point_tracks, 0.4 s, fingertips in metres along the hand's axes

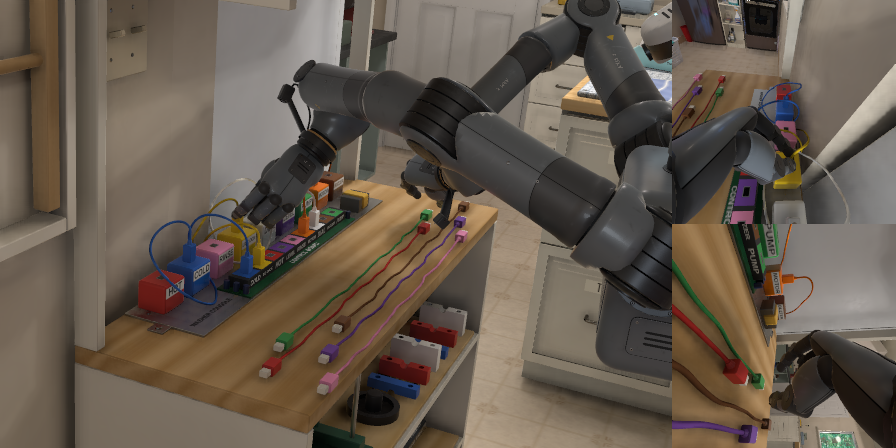R 169 -51 1807, 23 38 90, -78 -48 40, 17, tips 17 23 124, 26 70 125, 6 44 75, -13 40 67. L -142 -17 1548, -67 57 48, 16 -51 84, 0, tips 18 -36 124, 24 -53 124, 6 -44 72, -13 -40 64. Base. Camera 607, 8 -94 -34
0: (418.2, 166.1, 1.700)
1: (437.2, 199.5, 1.800)
2: (420.3, 189.7, 1.815)
3 thumb: (0.017, 0.023, 0.124)
4 index: (0.026, 0.070, 0.125)
5 middle: (0.006, 0.044, 0.075)
6 ring: (-0.013, 0.040, 0.067)
10: (292.9, 164.9, 1.491)
11: (244.2, 208.5, 1.557)
12: (241.1, 215.0, 1.540)
13 thumb: (0.018, -0.036, 0.124)
14 index: (0.024, -0.053, 0.124)
15 middle: (0.006, -0.044, 0.072)
16 ring: (-0.013, -0.040, 0.064)
base: (0.000, 0.000, 0.000)

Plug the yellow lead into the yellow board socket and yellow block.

0: (416.6, 166.4, 1.700)
1: (435.9, 199.8, 1.800)
2: (418.9, 190.0, 1.816)
4 index: (0.025, 0.070, 0.125)
6 ring: (-0.013, 0.040, 0.066)
10: (290.7, 162.3, 1.493)
11: (242.9, 206.8, 1.558)
12: (239.8, 213.3, 1.541)
13 thumb: (0.018, -0.047, 0.120)
14 index: (0.024, -0.047, 0.121)
15 middle: (0.006, -0.044, 0.068)
16 ring: (-0.013, -0.041, 0.059)
